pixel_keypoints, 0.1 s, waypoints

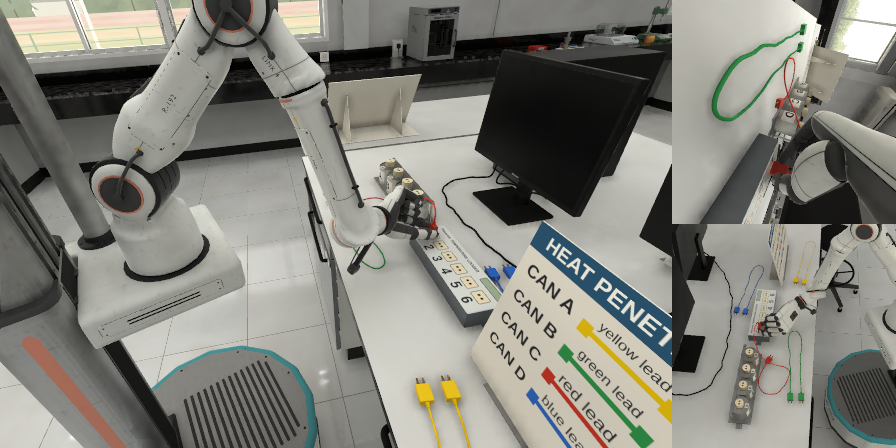R 239 14 896, 91 25 34, -16 -54 83, 6, tips 20 49 176, 22 89 179, 9 64 89, -14 61 79, -31 60 72. Camera 590, -4 -83 -56

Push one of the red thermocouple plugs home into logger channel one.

R551488500592510504590503497t499499500i501502500m500500500r500499501l501500500
